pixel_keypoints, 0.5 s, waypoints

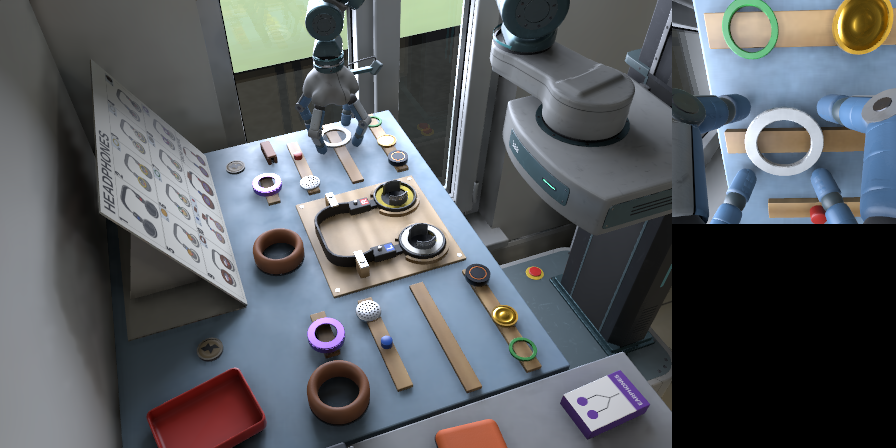R -4 -193 1274, 6 71 70, -47 64 -61, 84, tips 0 -52 157, 52 0 157, 0 51 157, -52 0 157. Camera 768, -5 -71 -70

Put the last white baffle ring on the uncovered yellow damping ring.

R493291502506349496488381507t500513500i488500500m500488500r512500500
